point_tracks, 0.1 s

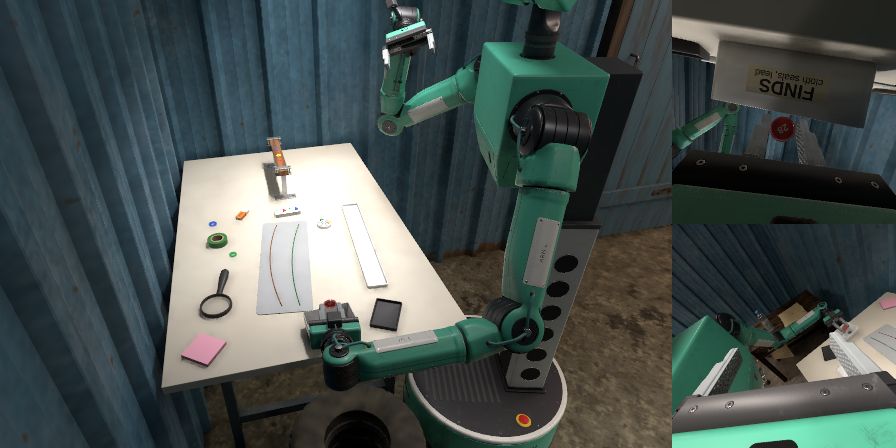R 194 -441 1209, -4 76 -65, -92 22 32, 110. L -13 205 1104, -11 -38 92, -99 6 -9, 31. Camera 851, -2 -84 -55
0: (405.7, 33.8, 1.287)
1: (432.6, 47.7, 1.189)
2: (384.7, 64.2, 1.230)
10: (334.9, 338.6, 0.994)
11: (319.0, 308.9, 1.101)
12: (340.1, 307.2, 1.106)

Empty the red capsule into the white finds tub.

10: (335.0, 342.7, 0.999)
11: (321.0, 309.0, 1.103)
12: (338.0, 307.5, 1.106)
